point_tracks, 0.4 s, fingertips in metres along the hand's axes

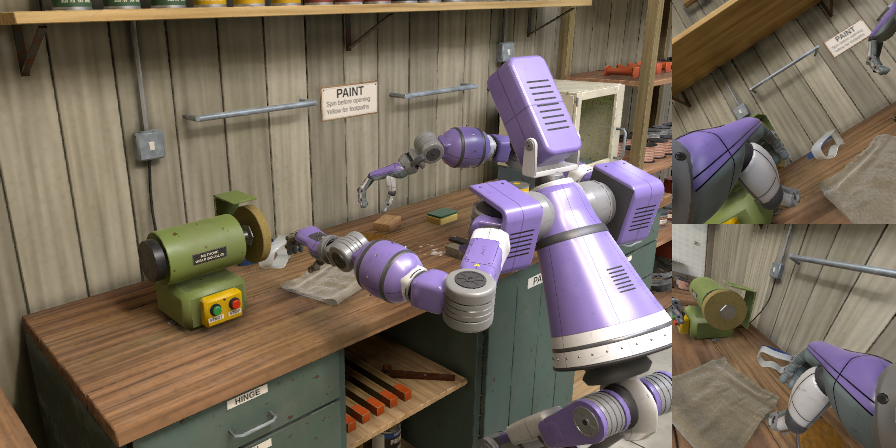R 107 -51 1799, -25 96 13, -93 -27 25, 44, tips 15 17 124, 21 76 125, 4 76 125, -12 77 122. L -74 83 1553, -32 56 76, 51 78 -36, 44, tips 15 -17 124, 21 -76 125, 4 -77 125, -13 -77 122. Camera 1582, -3 -95 -31
0: (383.8, 163.4, 1.784)
1: (383.6, 207.9, 1.791)
2: (362.3, 201.9, 1.807)
3 thumb: (0.015, 0.017, 0.124)
4 index: (0.021, 0.076, 0.125)
5 middle: (0.004, 0.076, 0.125)
6 ring: (-0.012, 0.077, 0.122)
10: (319.6, 229.7, 1.462)
11: (311.2, 267.7, 1.542)
12: (298.0, 246.7, 1.565)
13 thumb: (0.015, -0.017, 0.124)
14 index: (0.021, -0.076, 0.125)
15 middle: (0.004, -0.077, 0.125)
16 ring: (-0.013, -0.077, 0.122)

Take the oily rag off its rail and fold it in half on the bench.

0: (383.9, 163.4, 1.783)
1: (383.9, 207.8, 1.790)
2: (362.5, 201.9, 1.806)
10: (321.3, 226.7, 1.464)
11: (314.3, 265.6, 1.542)
12: (300.9, 245.2, 1.567)
15 middle: (0.004, -0.076, 0.125)
